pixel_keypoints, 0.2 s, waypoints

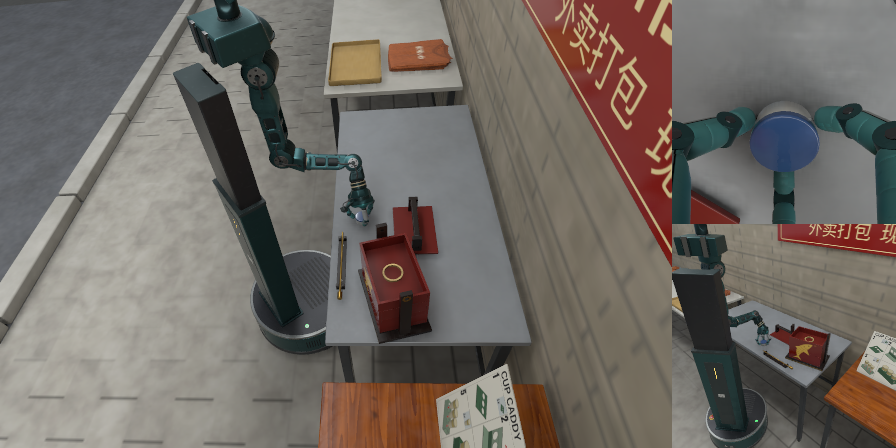R 105 -29 1729, 10 65 76, -26 -72 65, 54, tips 0 -35 153, 31 18 152, -31 18 152. Base. Camera 2121, -10 -65 -75

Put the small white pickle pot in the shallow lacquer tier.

R523457500528496502522480498t500506499i492496499m506497499 B500500500
